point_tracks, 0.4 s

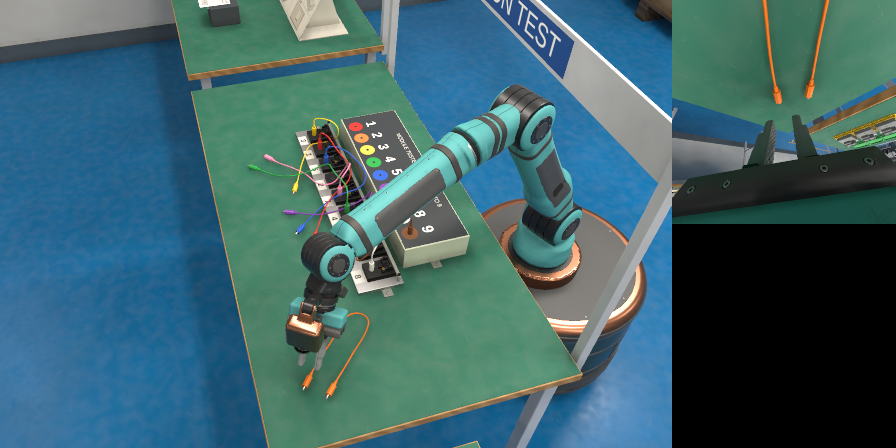R -53 278 1242, -16 95 25, 95 22 -22, 24. Base. Camera 1962, 0 -69 -72
0: (318.3, 305.5, 1.212)
1: (298.9, 356.9, 1.247)
2: (319.3, 362.7, 1.237)
base: (0.000, 0.000, 0.000)

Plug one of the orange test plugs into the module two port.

0: (321.3, 307.5, 1.231)
1: (298.8, 359.6, 1.254)
2: (318.8, 366.1, 1.244)
